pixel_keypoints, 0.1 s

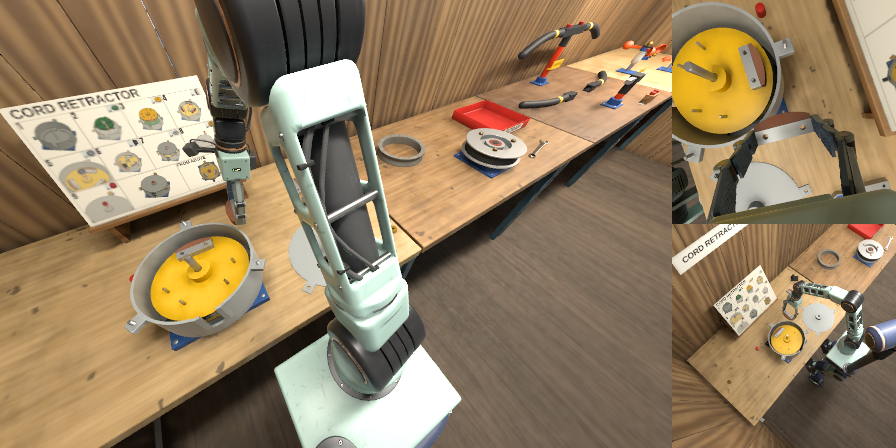R -280 -47 629, -23 70 67, -46 -69 56, 90. Base. Camera 1461, 0 -64 -77

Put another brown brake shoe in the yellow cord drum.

R376430415389506426377473415 B500500500
